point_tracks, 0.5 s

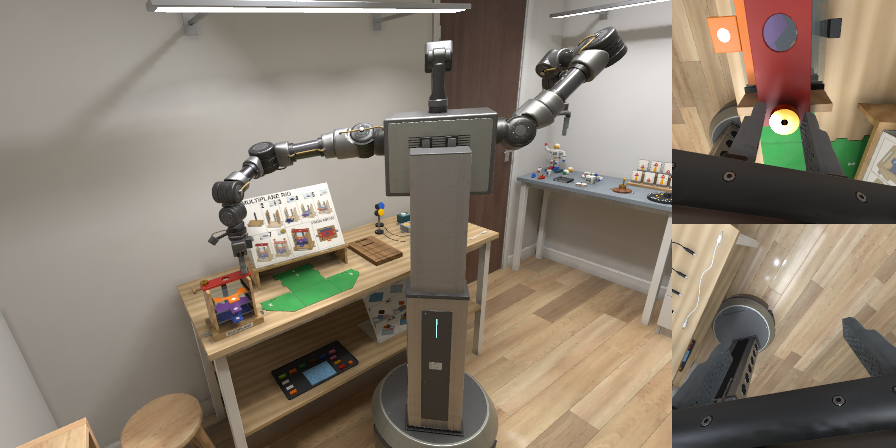R 890 -380 1577, 8 92 37, 98 0 -21, 110. L -334 158 1363, 9 92 37, -27 -34 90, 35. Base. Camera 840, -8 -92 -37
0: (551.2, 102.4, 1.532)
1: (530.4, 133.0, 1.591)
2: (564.4, 131.5, 1.563)
10: (236.7, 236.5, 1.318)
11: (242.4, 263.4, 1.388)
12: (243.2, 270.1, 1.338)
base: (0.000, 0.000, 0.000)

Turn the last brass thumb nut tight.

0: (551.2, 102.4, 1.533)
1: (530.4, 133.0, 1.591)
2: (564.4, 131.5, 1.564)
10: (236.6, 236.3, 1.318)
11: (235.2, 266.9, 1.365)
12: (250.2, 266.0, 1.361)
